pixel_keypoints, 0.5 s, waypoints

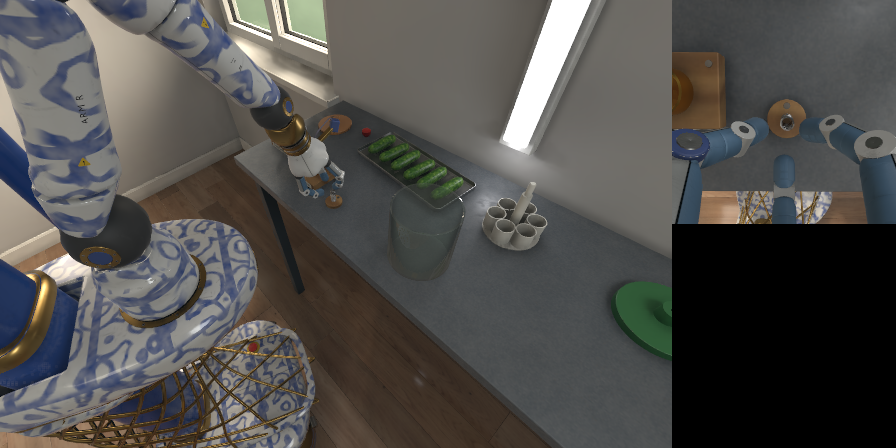R -23 -95 755, 35 42 84, 23 83 -51, 28, tips 0 -22 146, 19 11 146, -19 11 146. Base. Camera 572, -9 -66 -75

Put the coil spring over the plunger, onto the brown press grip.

R475411543493444534497462541t500505498i494496497m507496497 B500500500
